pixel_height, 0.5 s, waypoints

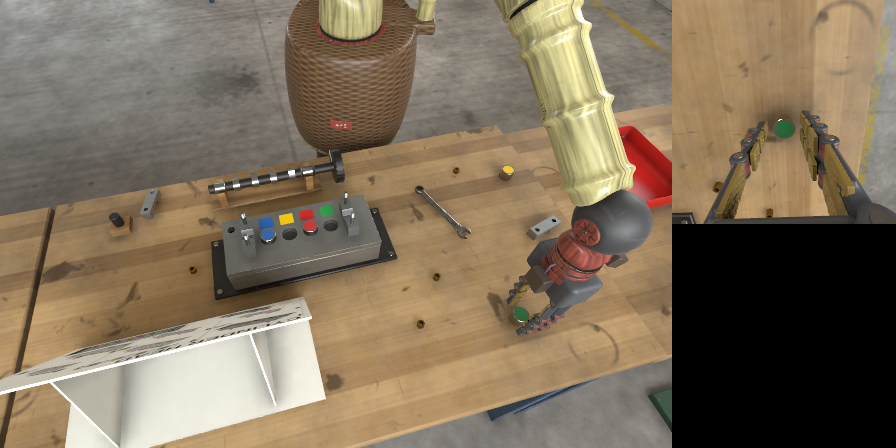R 340 668 277, 0 100 -1, 25 -1 -97, 44. Base. Camera 705, -1 82 58, 100 1 0

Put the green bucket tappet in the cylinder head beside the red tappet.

R523310037500500500471 B500500500
